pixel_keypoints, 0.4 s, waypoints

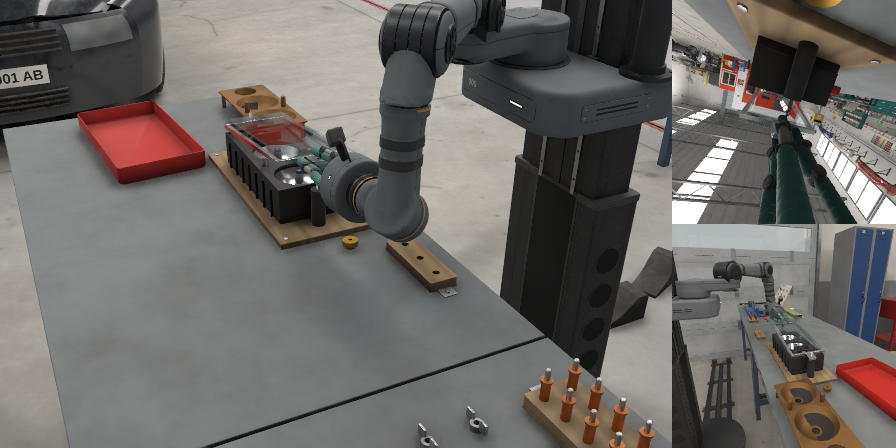R -40 -109 1308, -43 -31 85, -41 90 13, 21. Base. Camera 667, 0 -88 -48

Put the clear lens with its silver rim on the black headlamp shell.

R511440488485397488477425488 B500500500
